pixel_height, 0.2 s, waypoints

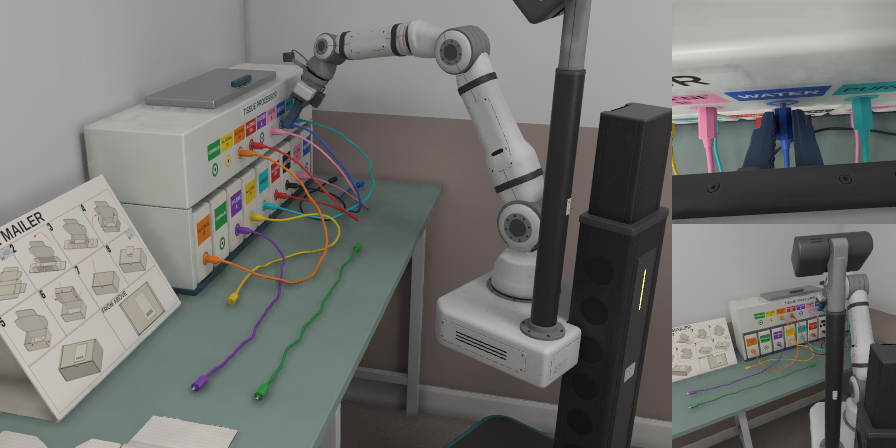R -122 469 1993, -50 86 13, 25 0 97, 14. Base. Camera 713, 0 35 94, 100 0 0

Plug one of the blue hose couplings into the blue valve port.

R282121243501500503486 B499500500
